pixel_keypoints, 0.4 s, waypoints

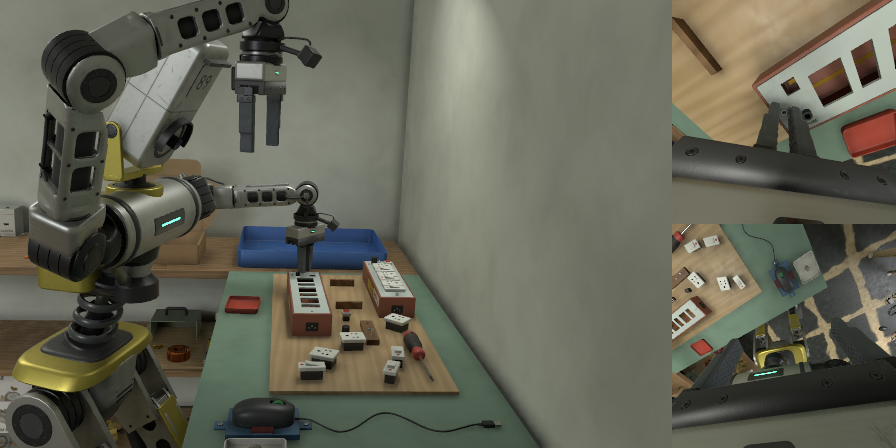R -119 -131 1022, -5 98 22, -22 20 -95, 110. L -87 120 1789, -4 98 22, -62 14 -77, 13. Base. Camera 1390, 5 -98 -22

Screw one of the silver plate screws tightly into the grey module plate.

R426259500 L469500500467565502469562498 B500500500
